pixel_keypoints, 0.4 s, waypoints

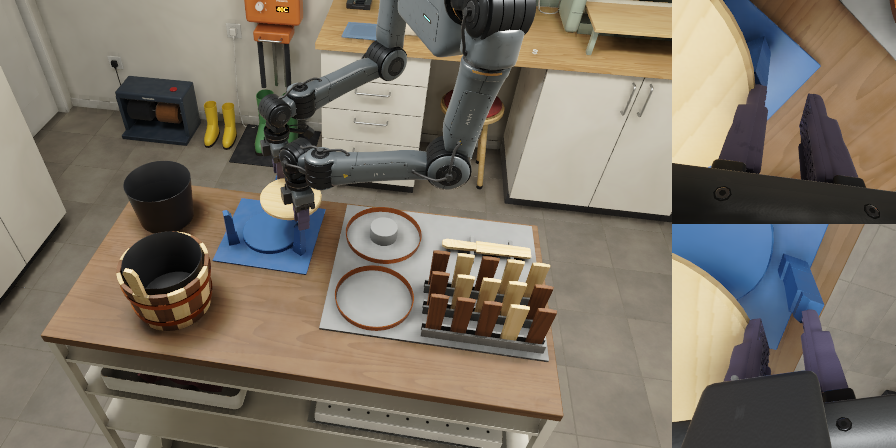R -161 -149 1589, -1 71 70, -33 -67 67, 28. L -90 -9 1447, 0 73 68, 34 64 -69, 27. Base. Camera 1155, 1 -72 -69

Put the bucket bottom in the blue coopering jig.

R420387515426445512422428515 L439453520445514519439494522 B500500500
